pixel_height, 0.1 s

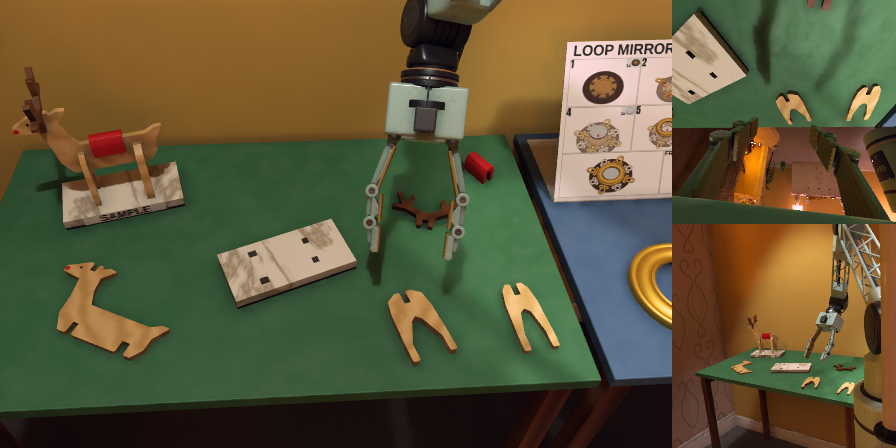R 127 729 638, -9 74 -66, 99 -3 -16, 101. Camera 856, 1 73 68, 100 -1 0

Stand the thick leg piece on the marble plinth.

R411252114498481502500
